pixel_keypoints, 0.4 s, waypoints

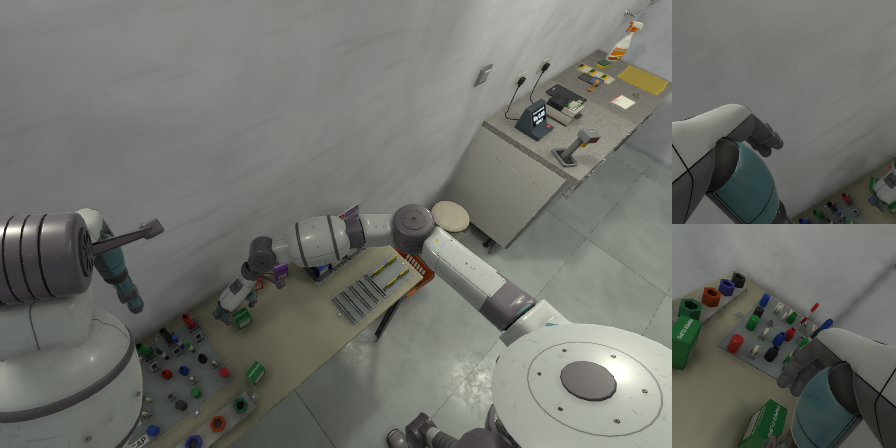R -316 286 1105, -11 60 80, -78 44 -43, 62, tips 21 16 153, 34 99 155, 9 99 154. L -355 74 544, -8 58 81, 63 66 -41, 119, tips 21 14 152, 30 -130 154, 6 -130 154. Base. Camera 1197, 8 -59 -81

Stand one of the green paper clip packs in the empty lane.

R400611527t500500500i500500500m500500500 L242503500 B500500500
